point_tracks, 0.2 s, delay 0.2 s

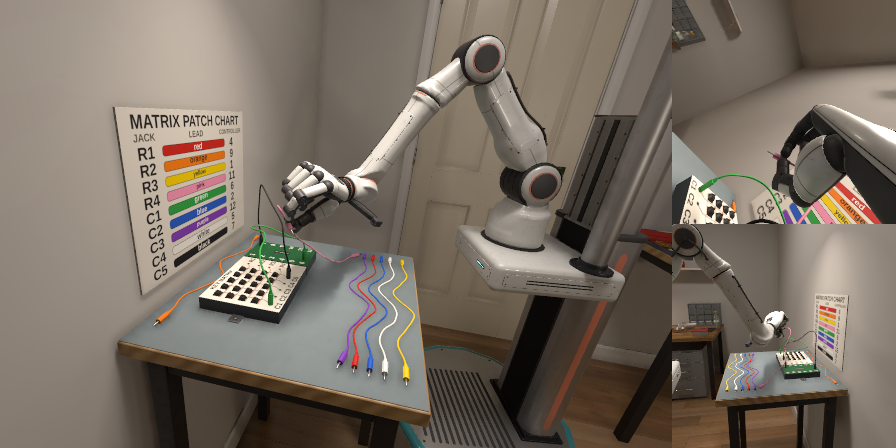R -109 -3 635, -75 58 -32, 0 -48 -88, 0, tips 25 53 154, 26 76 156, 9 64 89, -15 61 79, -31 60 72. Base. Camera 413, 9 -94 -34
0: (326.4, 190.0, 0.674)
1: (283.3, 223.9, 0.644)
2: (281.9, 219.2, 0.626)
3: (0.025, 0.053, 0.154)
4: (0.026, 0.076, 0.156)
5: (0.009, 0.064, 0.089)
6: (-0.015, 0.061, 0.079)
7: (-0.031, 0.060, 0.072)
base: (0.000, 0.000, 0.000)

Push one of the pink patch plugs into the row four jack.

0: (319.8, 186.1, 0.709)
1: (279.1, 216.1, 0.663)
2: (280.4, 212.5, 0.645)
3: (0.028, 0.076, 0.141)
4: (0.031, 0.055, 0.141)
5: (0.009, 0.065, 0.089)
6: (-0.015, 0.062, 0.079)
